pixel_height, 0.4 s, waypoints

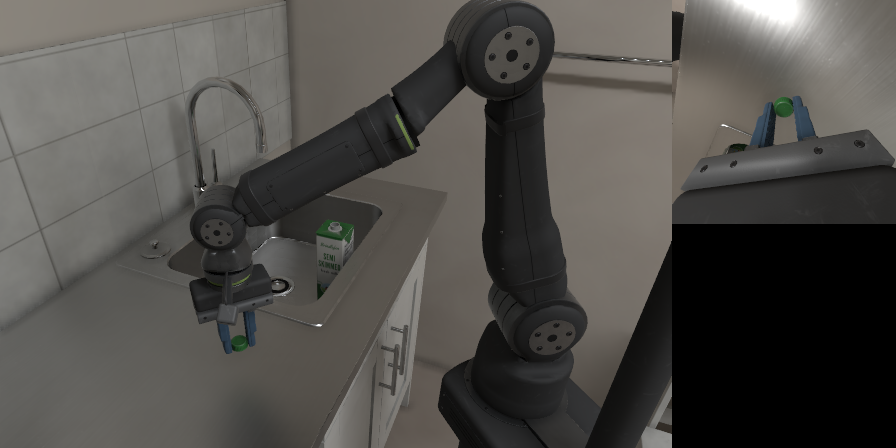R -152 543 563, 1 100 1, -91 1 -42, 26. Camera 783, 0 50 86, 100 0 0

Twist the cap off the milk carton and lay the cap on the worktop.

R199394226500584500474
